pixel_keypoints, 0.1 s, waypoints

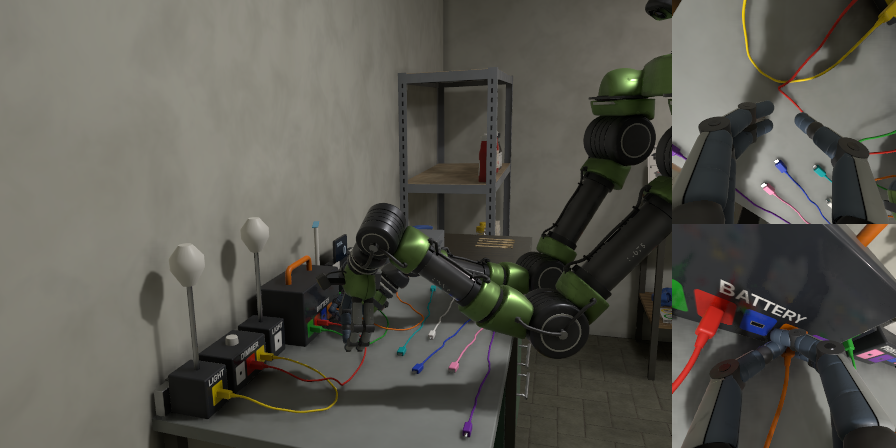R 0 213 1386, -71 38 60, 20 -71 67, 0, tips 0 -5 141, 12 -5 141, -12 14 146. L 29 219 1066, -12 98 14, -33 -18 93, 23, tips 0 21 146, 12 -19 147, -12 -19 147. Base. Camera 526, -4 -98 -20

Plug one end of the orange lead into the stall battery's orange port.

R534606502497632501499622501t500501499i500500499m500502501 L521580501509664503518678498t500500500i500500500m500500500 B501500500
